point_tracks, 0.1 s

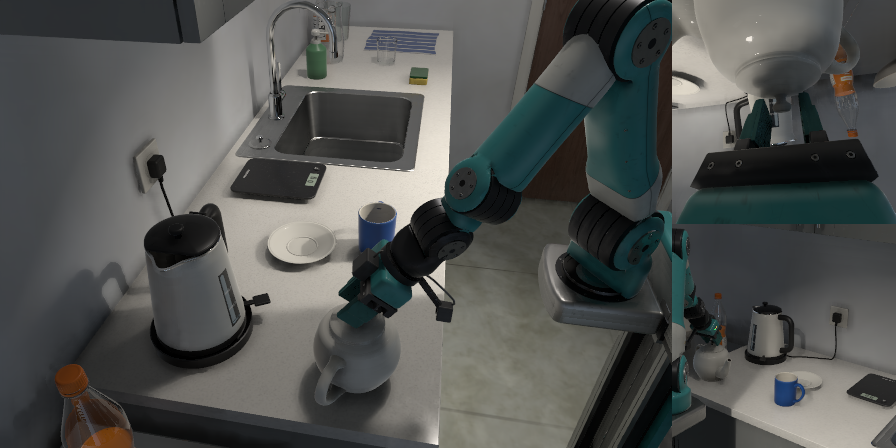R 25 123 792, -62 62 49, -5 59 -81, 36. Camera 720, -1 -81 -59
0: (405.6, 258.3, 0.734)
1: (351.8, 291.8, 0.815)
2: (350.8, 318.1, 0.770)

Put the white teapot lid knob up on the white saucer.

0: (405.6, 258.3, 0.734)
1: (351.5, 296.3, 0.807)
2: (350.9, 313.2, 0.778)
